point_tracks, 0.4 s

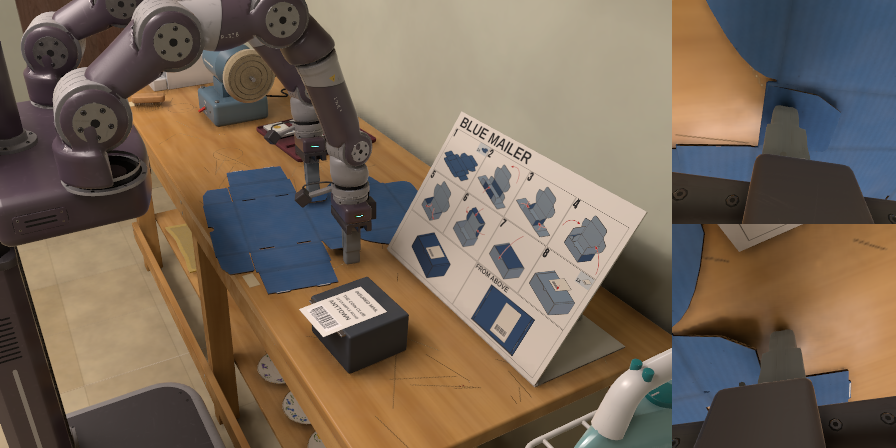R 30 62 1273, 3 89 45, 30 42 -86, 0. L -52 -81 1500, 6 93 35, 27 32 -91, 0. Base. Camera 724, 0 -86 -52
0: (349.4, 198.3, 1.219)
1: (348.9, 252.8, 1.282)
2: (352.3, 257.6, 1.264)
10: (308.3, 135.0, 1.458)
11: (313.1, 188.3, 1.491)
12: (310.9, 185.9, 1.509)
base: (0.000, 0.000, 0.000)

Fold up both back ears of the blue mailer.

0: (347.3, 195.0, 1.230)
1: (346.9, 249.1, 1.292)
2: (350.3, 254.0, 1.275)
10: (308.3, 135.4, 1.458)
11: (313.2, 188.7, 1.491)
12: (311.0, 186.3, 1.509)
